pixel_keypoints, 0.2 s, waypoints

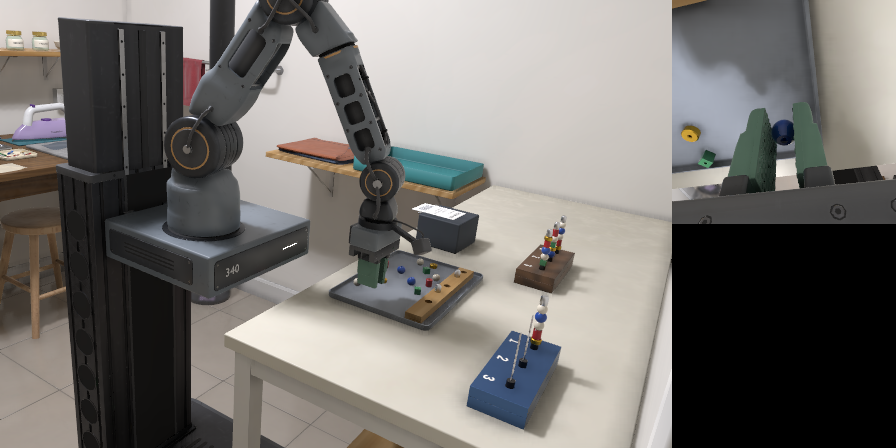R 65 98 1050, -9 94 32, -55 23 -80, 17. Base. Camera 477, 8 -94 -32

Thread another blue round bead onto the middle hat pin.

R562480461558572461550580464 B500500500
